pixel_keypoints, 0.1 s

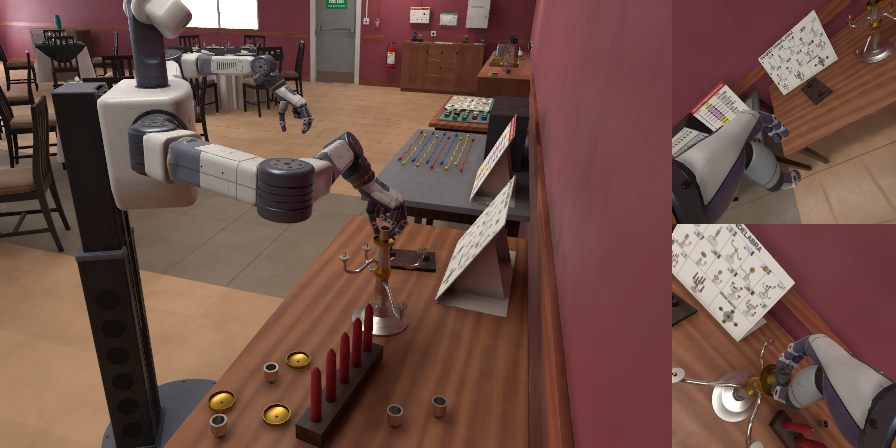R 119 14 1241, -1 91 41, 99 6 -9, 23, tips 14 27 124, 24 65 125, 6 64 125, -10 41 57, -22 41 51. L -140 -320 1713, -2 92 40, -97 -11 21, 55, tips 15 -12 125, 24 -82 125, 6 -82 126, -10 -40 66, -21 -39 59. Base. Camera 769, 2 -92 -40

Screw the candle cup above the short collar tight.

R552438501543506504554509497t502512497i499495499m500495498r500500500l501499500 L457302500446355501469358500t500500500r500500500l500500499 B500500500
